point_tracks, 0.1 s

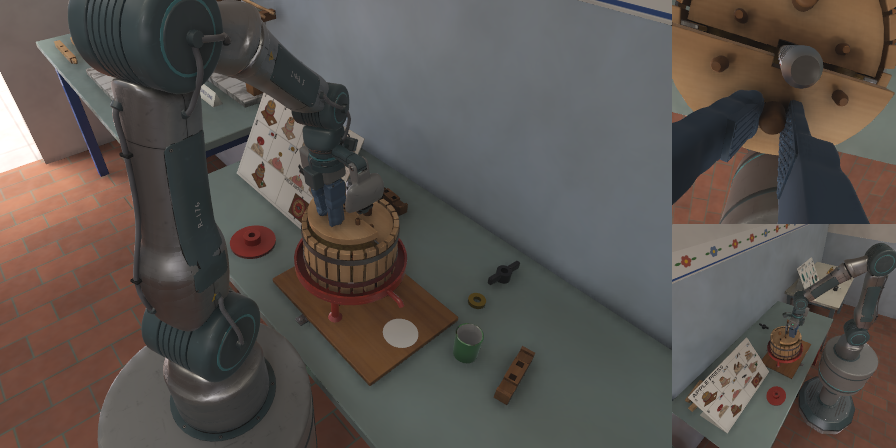R -2 -14 984, 9 73 68, 61 49 -62, 18. Base. Camera 904, -2 -75 -66
0: (327.6, 166.8, 0.903)
1: (328.0, 211.4, 0.996)
2: (339.7, 220.7, 0.973)
base: (0.000, 0.000, 0.000)

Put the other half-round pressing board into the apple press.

0: (327.5, 170.4, 0.907)
1: (330.6, 216.6, 0.995)
2: (336.8, 221.5, 0.982)
